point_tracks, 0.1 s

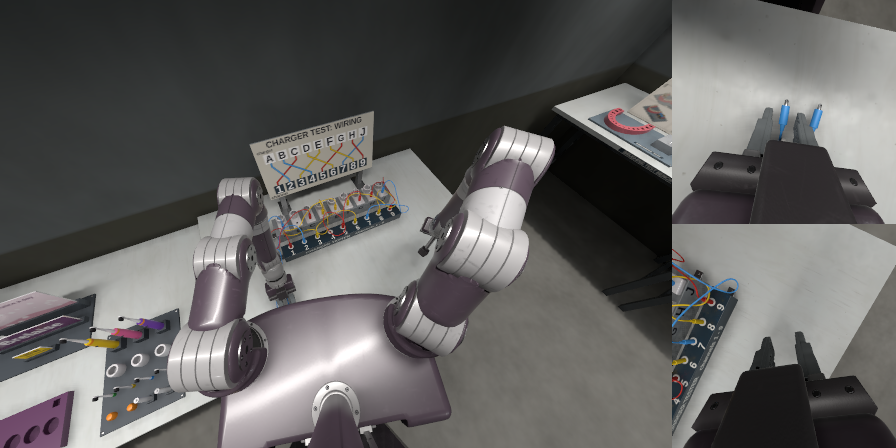R 351 31 834, 22 12 97, 88 40 -25, 32. L -178 305 857, 20 85 50, -92 33 -20, 32. Base. Camera 907, 0 -53 -85
0: (438.2, 228.1, 0.718)
1: (424.1, 228.5, 0.841)
2: (438.2, 234.4, 0.828)
10: (277.4, 281.3, 0.797)
11: (280.9, 307.1, 0.851)
12: (294.3, 301.5, 0.862)
base: (0.000, 0.000, 0.000)

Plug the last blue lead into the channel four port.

0: (438.2, 228.1, 0.718)
1: (424.1, 228.5, 0.841)
2: (438.2, 234.4, 0.827)
10: (277.2, 281.2, 0.797)
11: (284.9, 305.3, 0.854)
12: (290.1, 303.2, 0.858)
base: (0.000, 0.000, 0.001)
